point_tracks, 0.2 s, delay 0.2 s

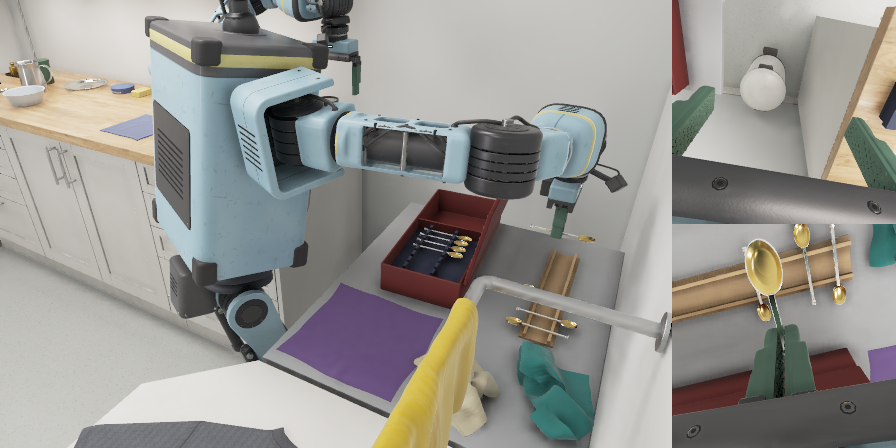R 449 14 1032, 3 86 50, -52 45 -73, 4. L 0 -361 1339, 2 86 50, -83 -26 49, 110. Base. Camera 750, -2 -86 -50
0: (568.2, 175.9, 0.972)
1: (557.7, 227.1, 1.041)
2: (555.4, 232.4, 1.024)
10: (334.1, 38.1, 1.279)
11: (315.1, 82.7, 1.371)
12: (356.2, 89.2, 1.308)
base: (0.000, 0.000, 0.000)

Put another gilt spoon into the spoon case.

0: (560.1, 129.4, 0.943)
1: (549.7, 185.2, 1.013)
2: (547.2, 189.9, 0.995)
10: (333.9, 37.6, 1.278)
11: (315.1, 82.3, 1.371)
12: (356.2, 88.7, 1.307)
